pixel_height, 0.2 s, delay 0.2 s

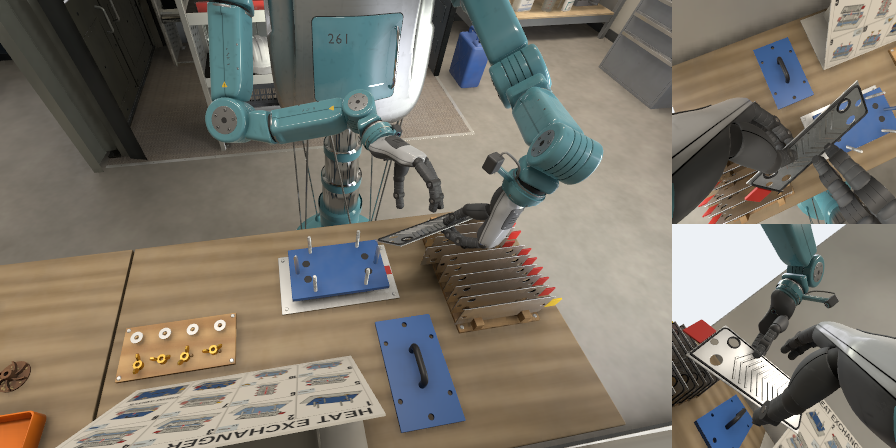R 164 494 439, 23 73 -64, 46 -66 -59, 86, tips 15 -3 125, 24 97 126, 6 98 126. L 224 509 400, -51 65 56, -15 -70 70, 0, tips 16 -42 123, 23 -56 125, 7 -55 125. Base. Camera 733, 1 79 62, 100 -2 0

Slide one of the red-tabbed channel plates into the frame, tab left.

R421203240495499498501t500500500i500500500m500500500 L449224223499500500500t502485494i498508497m499508496 B500500500
